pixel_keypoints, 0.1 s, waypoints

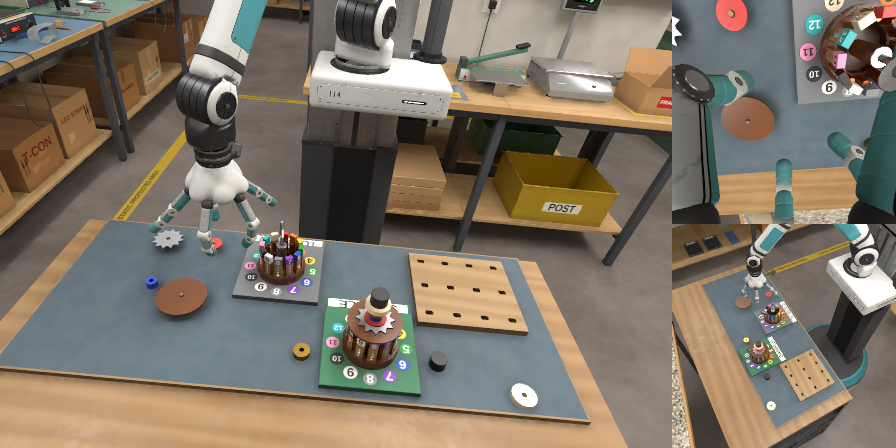R -212 12 771, -8 79 61, 46 57 -68, 90, tips 0 -53 147, 112 -36 130, 31 43 147, -31 43 146, -111 -36 131. Base. Camera 639, 8 -79 -60

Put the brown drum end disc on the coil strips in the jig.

R365449497365504500381560494t500500500i500500500m500500500r500500500l497499497 B501499500
